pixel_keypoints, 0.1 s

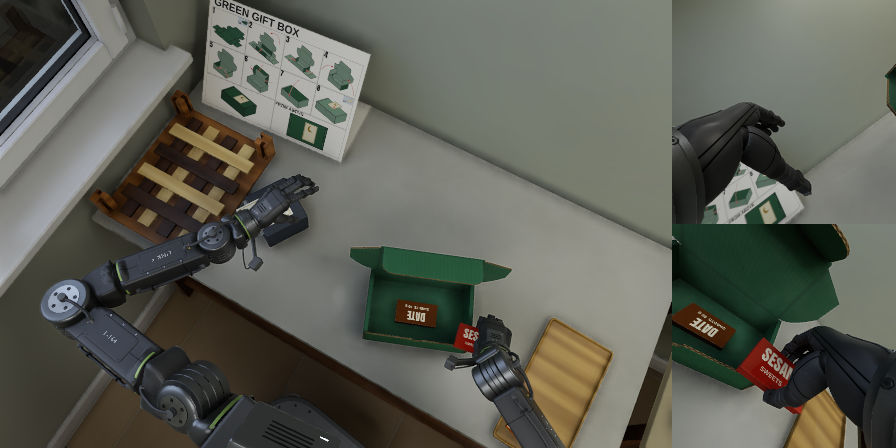R 300 244 1197, 0 38 92, 30 -88 36, 47, tips 13 8 104, 18 68 105, 3 68 105, -10 68 102, -23 64 92. L -68 -43 1214, 69 -11 72, -44 72 54, 80, tips 12 7 104, 18 -85 105, 3 -86 106, -10 -86 102, -23 -85 87. Base. Camera 1316, 0 -38 -93

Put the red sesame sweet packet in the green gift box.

R623626512610664513614629509t500515498i499491499m501494499r500498500l500500500 L424477500t500499500i500500500m500500500r500500500l500501501 B500500500
